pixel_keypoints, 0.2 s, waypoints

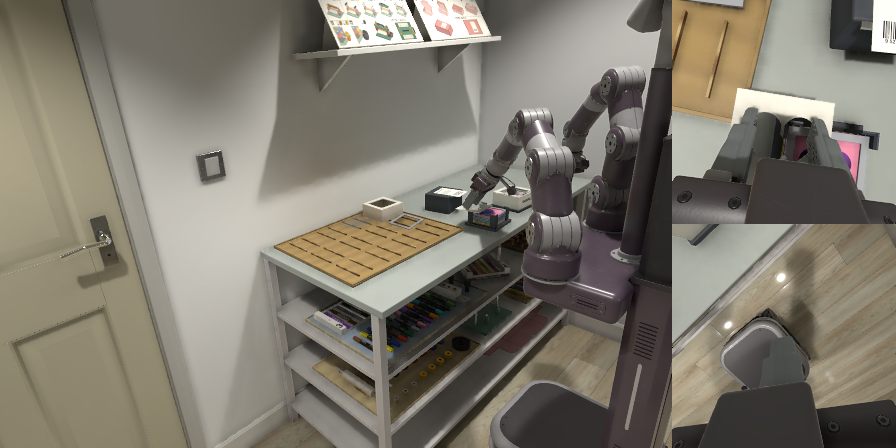R 820 -119 1558, 6 89 46, 97 -15 17, 0. L 494 -77 1582, -30 67 68, 73 -30 62, 49. Base. Camera 1445, -8 -93 -37

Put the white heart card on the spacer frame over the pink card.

R731402500722450500727449500 L660429504647459507636468503 B500500500
